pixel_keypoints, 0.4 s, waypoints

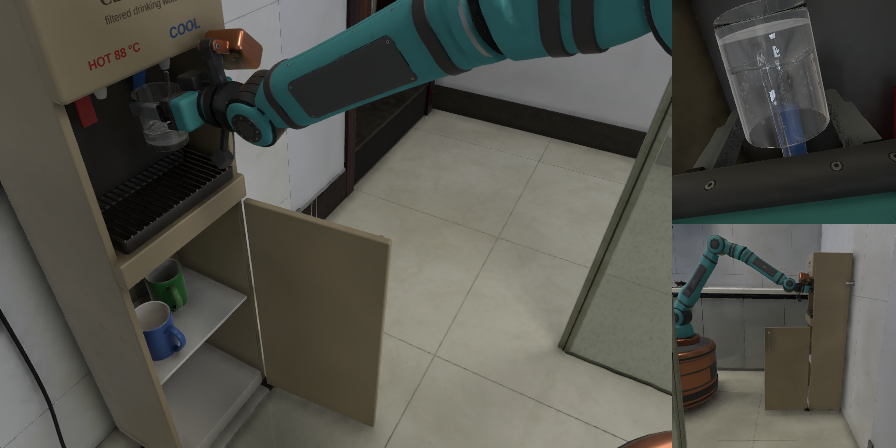R -286 -203 850, -83 -19 52, -54 53 -66, 78. Camera 1211, 0 -78 -62

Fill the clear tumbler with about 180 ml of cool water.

R374318500342295495301325503
